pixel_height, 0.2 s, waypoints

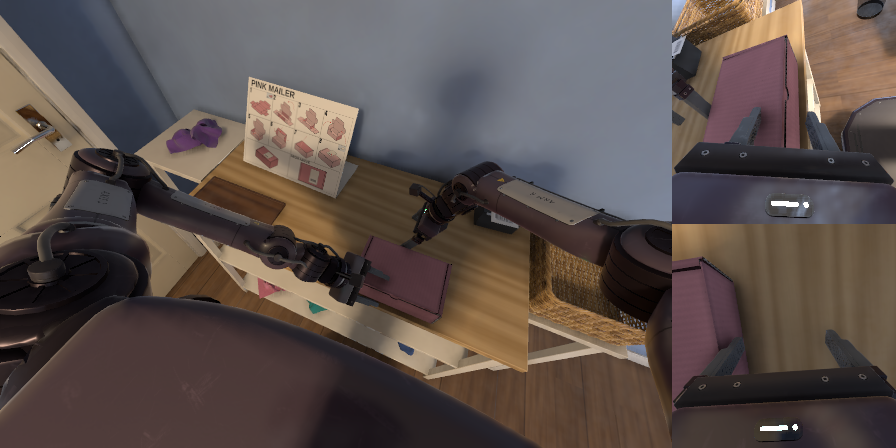R 225 643 414, -30 94 16, 45 0 89, 110. L 106 617 224, 77 64 -6, -41 42 -81, 60. Base. Camera 699, 0 82 57, 100 0 0

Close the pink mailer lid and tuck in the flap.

R410231056 L377290072500500500499 B500500500
